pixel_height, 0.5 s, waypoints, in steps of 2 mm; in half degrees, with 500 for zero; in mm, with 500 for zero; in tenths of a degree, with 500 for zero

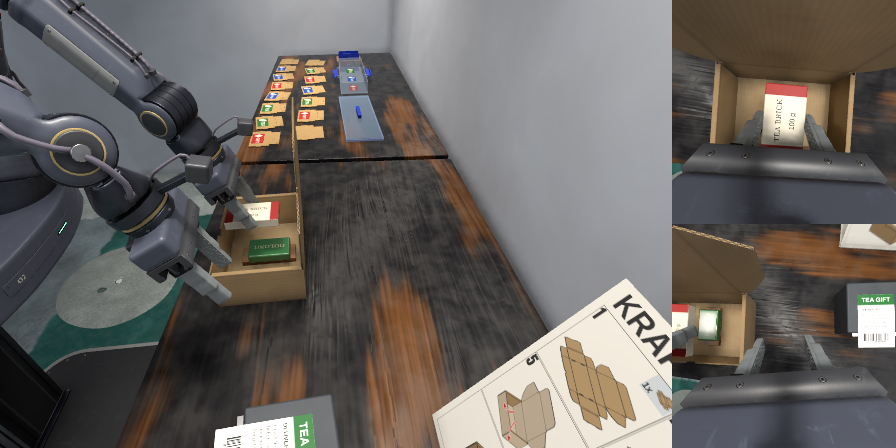R -165 354 346, 42 90 10, 22 1 -98, 56. L -171 404 562, 42 91 4, 9 1 -100, 58. Base. Camera 1307, -1 61 79, 100 2 0

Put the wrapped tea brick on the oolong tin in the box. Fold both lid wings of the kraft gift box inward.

R210292480501497491500 L250211451500500500498 B500500500
